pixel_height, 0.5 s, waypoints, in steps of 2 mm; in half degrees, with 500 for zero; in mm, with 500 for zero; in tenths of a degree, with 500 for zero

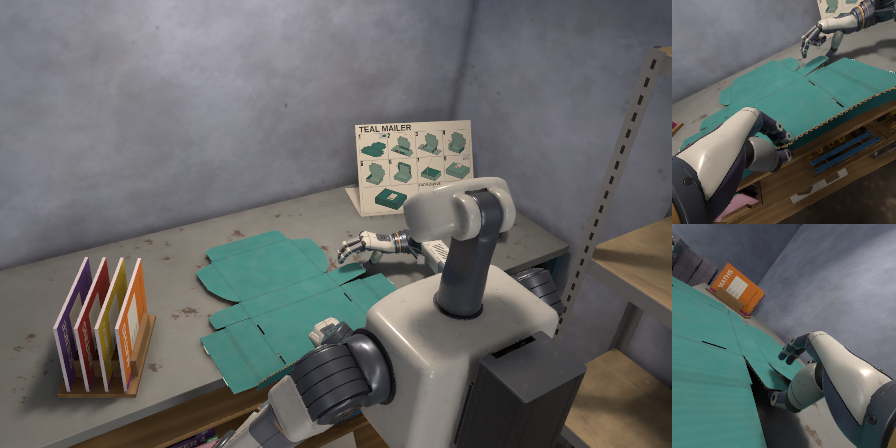R 121 1045 1429, -67 73 -11, -72 -68 -12, 49, tips 15 15 124, 24 78 125, 6 79 125, -10 41 66, -22 39 59. L 87 1061 1103, 20 94 28, 47 16 -87, 0, tips 15 -41 124, 24 -53 125, 7 -53 124, -10 -45 59, -21 -41 51. Base. Camera 1923, 4 54 84, 100 -8 0

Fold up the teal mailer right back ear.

R349263439t501500501i500500500m500500500r500500500l500500500 L337348431500500500505t500505500i500495500m500496500r500500501l500500500 B500500500
